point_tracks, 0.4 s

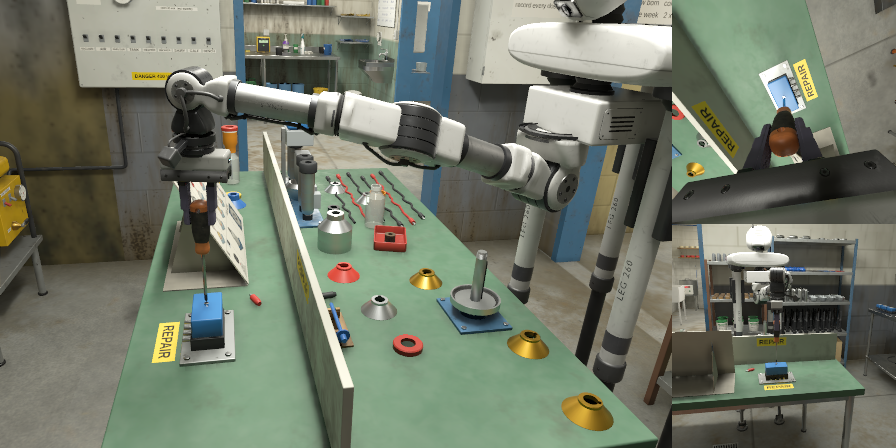R -242 -12 921, -4 92 39, -100 -3 -2, 31. Base. Camera 608, 3 -92 -38
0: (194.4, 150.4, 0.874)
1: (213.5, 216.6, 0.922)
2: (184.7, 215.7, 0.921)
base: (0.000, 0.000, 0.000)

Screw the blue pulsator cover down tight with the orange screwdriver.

0: (194.9, 155.9, 0.878)
1: (211.6, 220.1, 0.931)
2: (187.8, 222.4, 0.918)
